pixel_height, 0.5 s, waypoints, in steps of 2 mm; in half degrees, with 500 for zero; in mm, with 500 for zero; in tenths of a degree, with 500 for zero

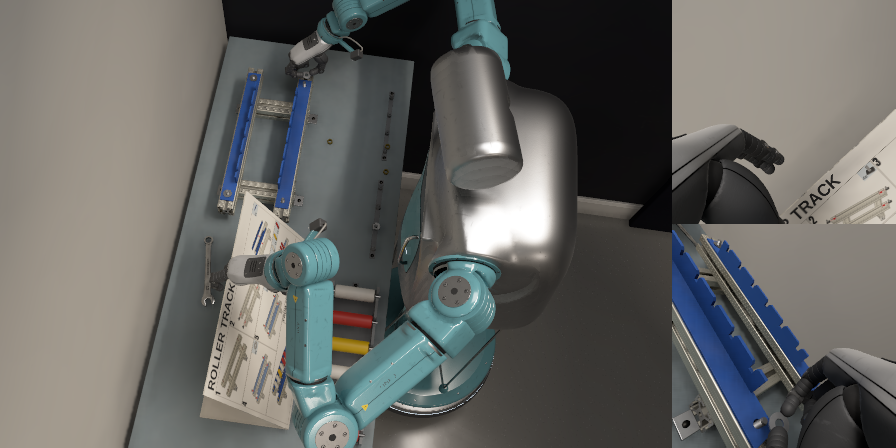R -13 1478 1087, 0 100 1, -98 0 -21, 5, tips 18 32 107, 18 60 108, 6 44 65. L -97 1223 439, 0 100 0, 99 0 -14, 96, tips 15 12 123, 21 -106 124, 4 -106 125. Base. Camera 2365, 4 91 42, 100 -4 0

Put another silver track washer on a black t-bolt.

R303082434500500500495t500503498i501495498m500500500 L252285571 B500500500
